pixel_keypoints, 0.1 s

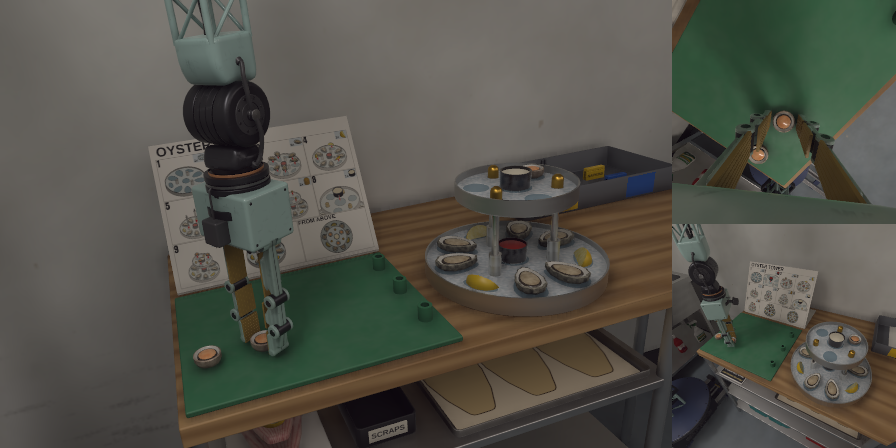R -114 166 849, 9 92 38, 76 19 -63, 52. Base. Camera 505, -9 -92 -38

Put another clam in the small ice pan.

R415554500414649495439666505 B500500500
